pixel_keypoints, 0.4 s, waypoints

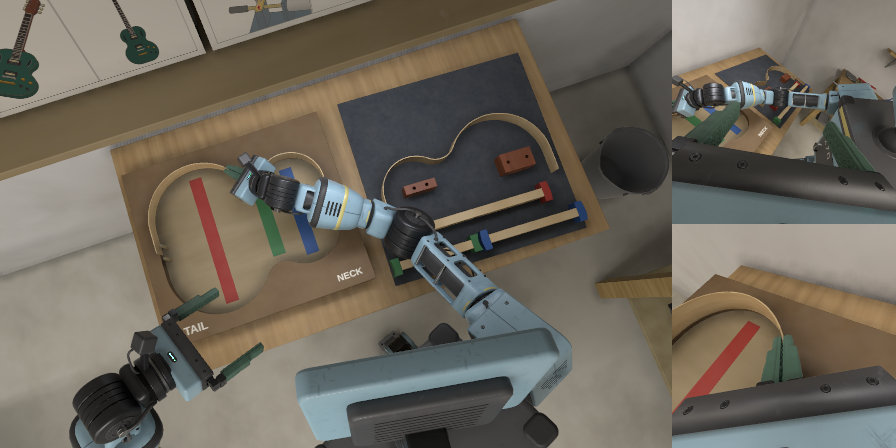R -269 -136 1242, -70 -31 64, 50 -85 14, 1. L -165 158 779, 73 -47 51, 66 66 -34, 110. Base. Camera 1271, 0 -17 -99

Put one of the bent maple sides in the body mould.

R424438509394423509397417508 L330714500
